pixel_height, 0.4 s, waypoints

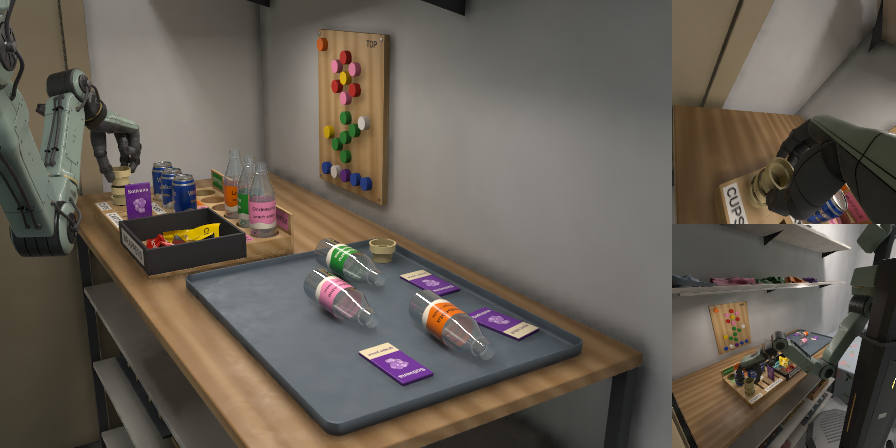R -511 401 1667, 6 99 13, 38 -15 91, 45, tips 20 23 149, 31 87 150, 8 86 150, -14 52 67. Base. Camera 523, 0 31 95, 100 0 0

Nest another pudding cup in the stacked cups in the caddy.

R120174109501500500485t501511498i499496499m500494499r500500500 B500500500
